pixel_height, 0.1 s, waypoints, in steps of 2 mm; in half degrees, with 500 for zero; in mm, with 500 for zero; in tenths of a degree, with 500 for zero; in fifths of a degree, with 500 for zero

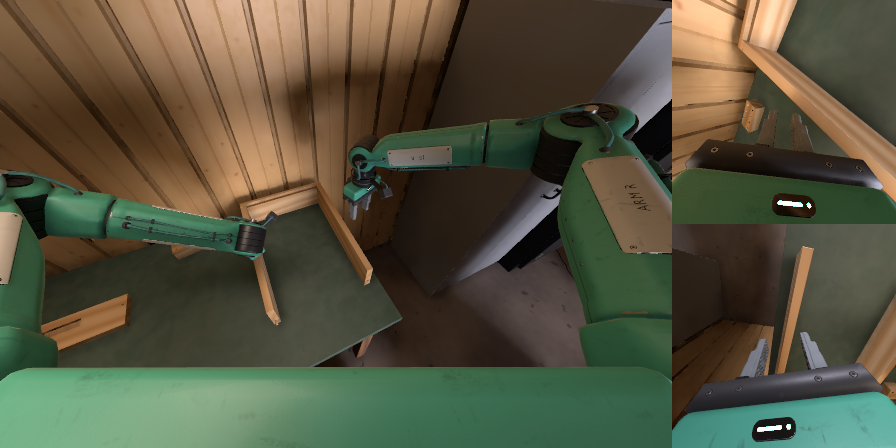R 75 530 496, 0 100 0, -71 0 -70, 48. L -299 609 434, -42 75 51, 54 66 -52, 21. Base. Head 0 50. Camera 1573, 0 77 64, 100 0 0

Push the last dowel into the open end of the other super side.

R358210522500499499500 L232237482487505512499 B500500500
